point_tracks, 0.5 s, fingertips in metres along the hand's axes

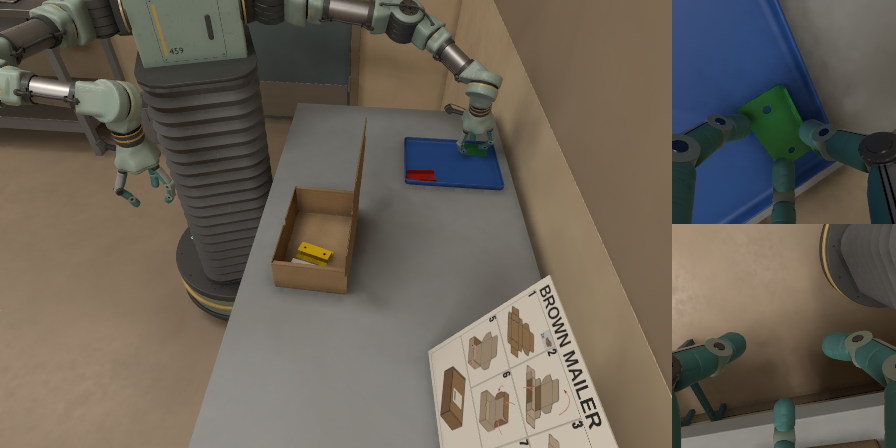R -427 -71 991, 0 70 71, 76 -46 46, 64, tips 0 -40 147, 34 20 146, -34 20 147. L 425 -248 1310, 17 46 87, 3 -88 47, 36, tips 0 22 147, 28 -21 150, -18 -11 147. Base. Camera 802, 0 -70 -72
0: (134.6, 150.4, 0.905)
1: (134.1, 200.6, 0.972)
2: (168.5, 185.1, 1.010)
3 thumb: (0.000, -0.040, 0.147)
4 index: (0.034, 0.020, 0.146)
5 middle: (-0.034, 0.020, 0.147)
10: (477.4, 115.9, 1.205)
11: (471.7, 135.4, 1.323)
12: (473.9, 149.8, 1.297)
13 thumb: (0.000, 0.022, 0.147)
14 index: (0.028, -0.021, 0.150)
15 middle: (-0.018, -0.011, 0.147)
base: (0.000, 0.000, 0.000)

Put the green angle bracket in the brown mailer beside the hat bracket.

0: (134.6, 150.6, 0.905)
1: (134.2, 200.7, 0.972)
2: (168.6, 185.3, 1.010)
4 index: (0.035, 0.020, 0.147)
10: (478.6, 115.8, 1.220)
11: (471.9, 139.6, 1.332)
12: (474.0, 150.9, 1.305)
13 thumb: (0.000, 0.021, 0.147)
14 index: (0.020, -0.012, 0.147)
15 middle: (-0.019, -0.011, 0.147)
